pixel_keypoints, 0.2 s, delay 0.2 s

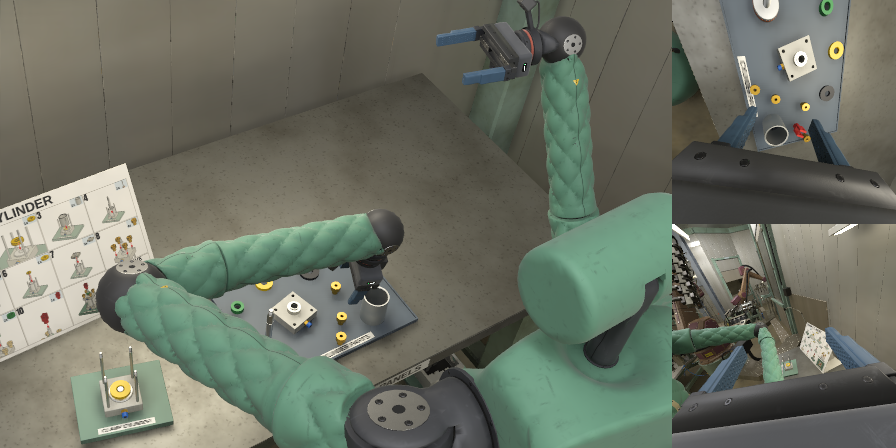R 212 -292 1646, -95 20 -24, -31 -68 66, 110. L 28 119 1930, -27 50 82, -20 -87 46, 73. Base. Camera 1656, 12 -68 -73

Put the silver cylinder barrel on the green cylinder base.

R680237500634284500605222500 L566528531550551529537598520 B500500500
